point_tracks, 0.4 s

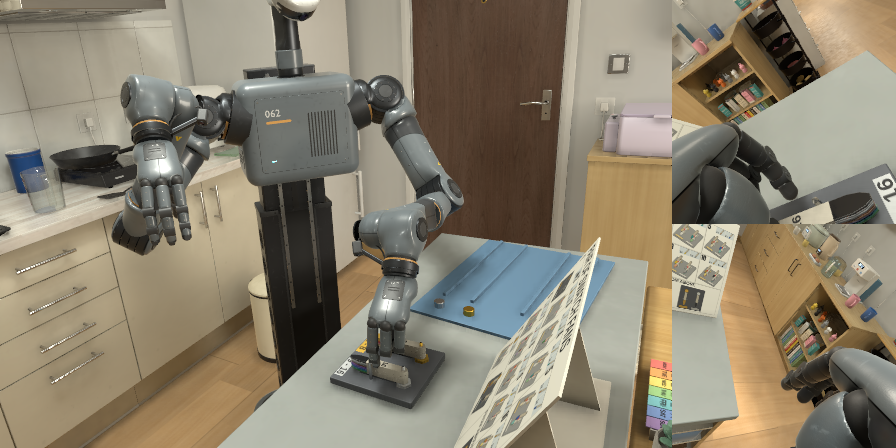R -262 -3 858, 8 93 35, 28 31 -91, 96, tips 17 -13 122, 29 106 123, 6 107 125, -18 107 121. L 83 226 905, 4 94 34, 30 -33 90, 14, tips 17 -25 124, 25 -67 125, 6 -44 75, -13 -40 66. Base. Camera 596, -7 -94 -34
0: (162.8, 149.7, 0.817)
1: (176.6, 210.8, 0.911)
2: (177.0, 232.5, 0.805)
3: (0.017, -0.013, 0.122)
4: (0.029, 0.106, 0.123)
5: (0.006, 0.107, 0.125)
6: (-0.018, 0.107, 0.121)
10: (382.2, 290.9, 0.865)
11: (384.6, 347.3, 0.920)
12: (380.5, 358.0, 0.890)
13: (0.017, -0.025, 0.124)
14: (0.025, -0.067, 0.125)
15: (0.006, -0.044, 0.075)
16: (-0.013, -0.040, 0.066)
base: (0.000, 0.000, 0.000)

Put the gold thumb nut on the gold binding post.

0: (163.0, 149.5, 0.817)
1: (176.7, 210.7, 0.911)
2: (177.2, 232.4, 0.806)
10: (381.8, 284.9, 0.860)
11: (384.2, 341.9, 0.916)
12: (380.1, 352.5, 0.885)
13: (0.017, -0.026, 0.124)
15: (0.006, -0.044, 0.074)
